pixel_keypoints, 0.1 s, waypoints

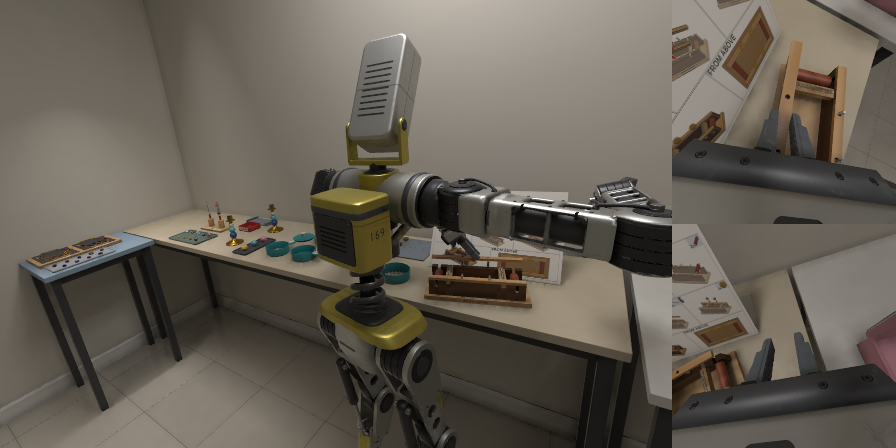R 686 37 866, 52 45 72, 77 11 -63, 29. L 447 97 1108, 67 75 1, -35 32 -88, 17. Base. Camera 592, -11 -95 -31

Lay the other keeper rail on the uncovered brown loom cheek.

R773487500759519500783523500 L612503501637546508637542494 B500500500
